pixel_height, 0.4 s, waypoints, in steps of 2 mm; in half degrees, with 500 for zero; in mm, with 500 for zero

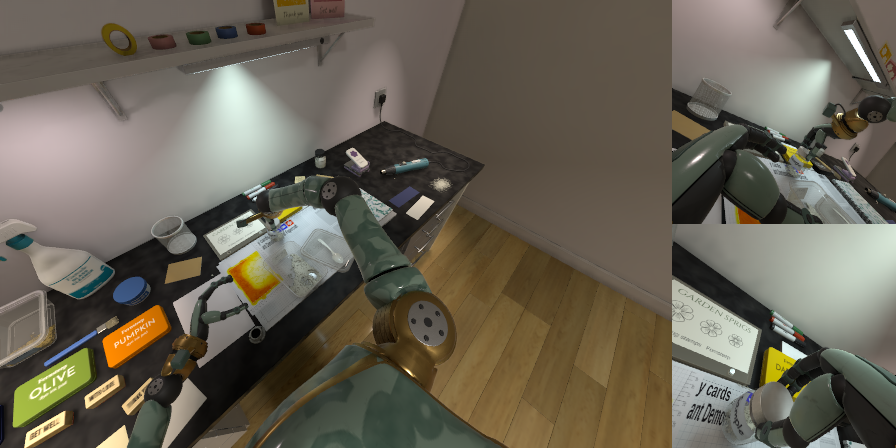R -201 546 469, -1 100 0, -31 0 95, 37, tips 12 12 104, 17 62 105, 3 61 105. L -239 515 220, 76 13 64, 64 5 -77, 72, tips 13 3 104, 18 -82 105, 3 -82 105. Camera 1387, 0 76 64, 100 0 0

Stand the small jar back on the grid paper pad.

R272223415501500501485t500506500i499496499m500499500 L234292436500500500501t500500500i500499500
